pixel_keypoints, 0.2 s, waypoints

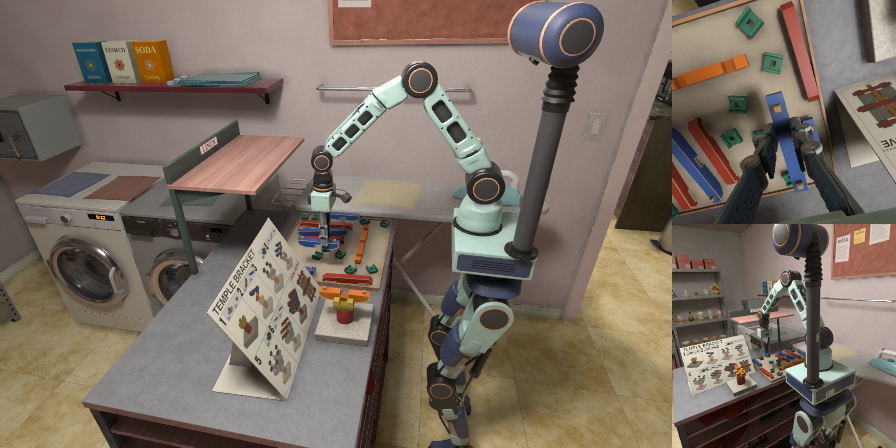R -35 46 1335, 2 87 49, -22 49 -85, 19. Base. Camera 844, -3 -87 -50

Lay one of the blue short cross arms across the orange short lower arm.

R487454464489500464489507469 B500500500
